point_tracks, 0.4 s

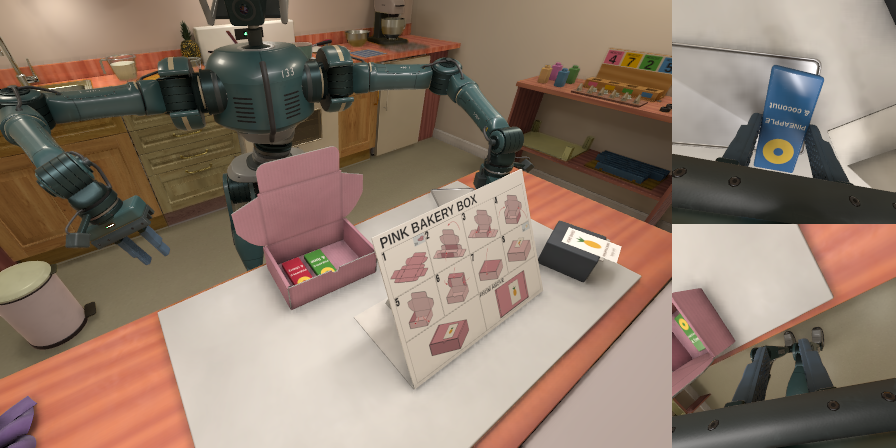R -379 62 674, 36 68 64, -90 43 4, 34. L 421 -39 919, 2 79 61, -9 61 -79, 49. Base. Camera 1426, -1 -79 -61
0: (107.4, 212.1, 0.598)
1: (164.9, 247.2, 0.673)
2: (142.3, 258.2, 0.675)
10: (494.8, 171.7, 0.846)
11: (486.4, 216.4, 0.892)
12: (479.7, 202.3, 0.946)
base: (0.000, 0.000, 0.000)

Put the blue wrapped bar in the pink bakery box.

0: (107.2, 212.2, 0.598)
1: (164.8, 247.2, 0.673)
2: (142.2, 258.2, 0.676)
10: (464.5, 163.9, 0.798)
11: (454.3, 211.1, 0.846)
12: (455.2, 197.6, 0.896)
